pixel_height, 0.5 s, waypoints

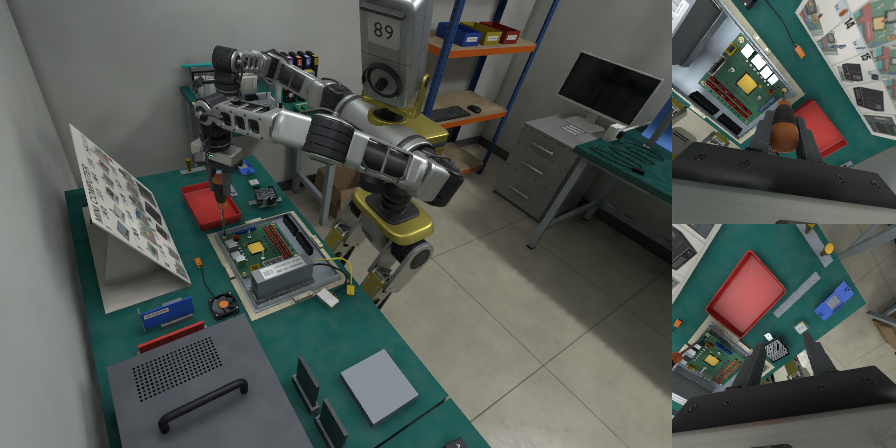R -246 557 1032, 0 100 0, -4 0 100, 52. L -221 583 783, 0 100 -1, -93 0 36, 28. Base. Camera 777, 8 64 76, 99 -13 0

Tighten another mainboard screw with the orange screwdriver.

R229131220 L219189186500495500490 B500500500
